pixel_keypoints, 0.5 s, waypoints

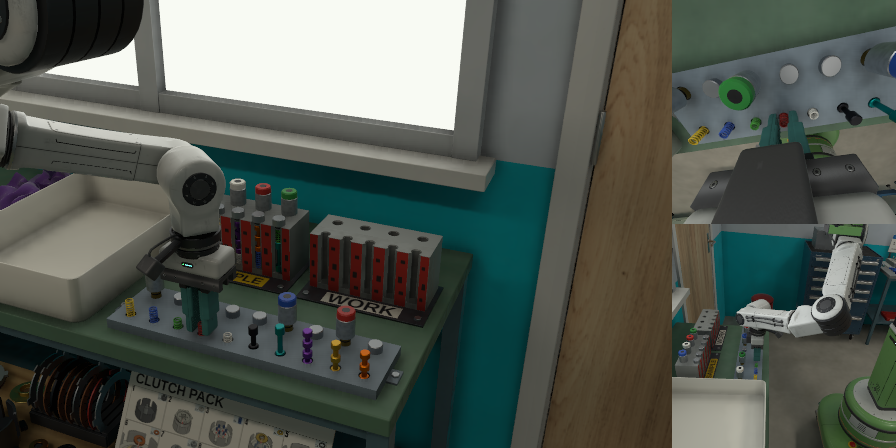R -195 143 1069, -2 90 44, 93 18 -33, 15. Base. Camera 1434, 2 -90 -44

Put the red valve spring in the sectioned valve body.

R361512490357619490374625492 B500500500
